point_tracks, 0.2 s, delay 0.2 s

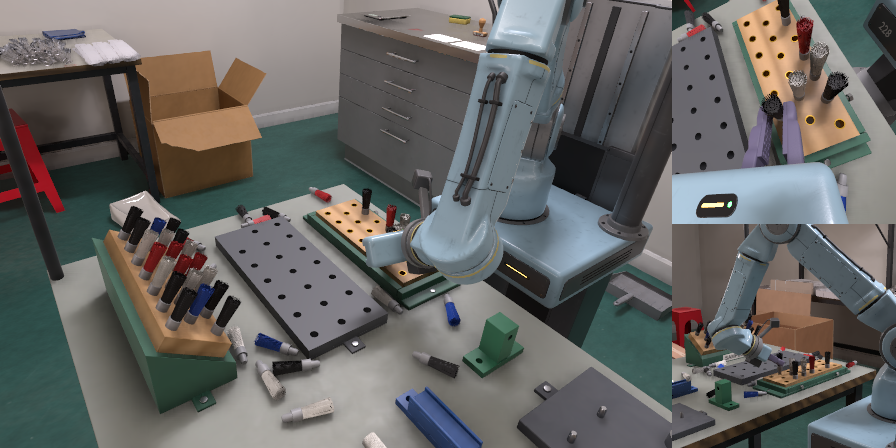R 96 31 777, -29 4 96, 94 -17 29, 13. Base. Camera 1307, 3 -85 -53
0: (431.5, 242.1, 0.662)
1: (385.9, 244.0, 0.772)
2: (404.6, 240.2, 0.781)
base: (0.000, 0.000, 0.000)

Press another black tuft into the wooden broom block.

0: (429.9, 251.0, 0.670)
1: (388.5, 250.9, 0.781)
2: (400.0, 248.5, 0.787)
